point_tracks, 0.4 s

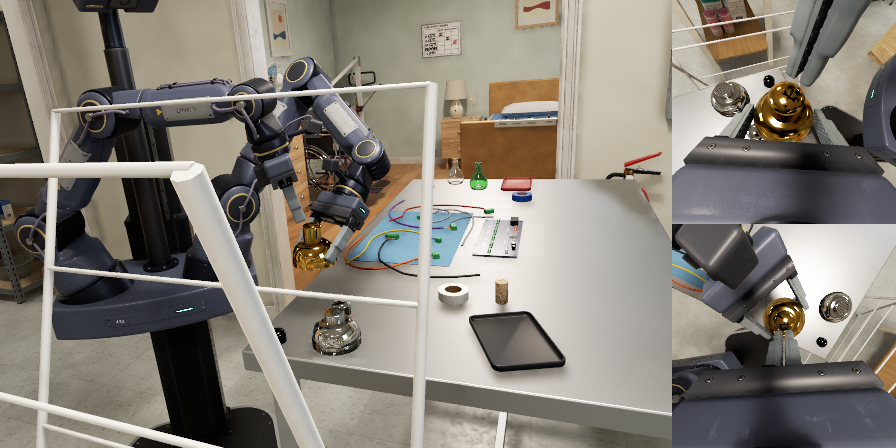R -70 -17 963, 33 89 32, 16 28 -95, 3. L -41 51 989, -50 82 -27, -67 -17 73, 84. Camera 466, -9 -95 -30
0: (273.9, 154.6, 0.924)
1: (297.1, 212.4, 0.974)
2: (298.1, 215.7, 0.952)
10: (345.0, 199.4, 1.022)
11: (297.4, 244.3, 1.027)
12: (331.8, 255.4, 0.951)

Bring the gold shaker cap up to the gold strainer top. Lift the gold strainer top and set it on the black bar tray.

0: (269.8, 156.7, 0.920)
1: (298.9, 207.4, 0.995)
2: (304.5, 217.3, 0.928)
10: (344.9, 199.2, 1.022)
11: (299.0, 244.6, 1.023)
12: (329.9, 254.6, 0.955)
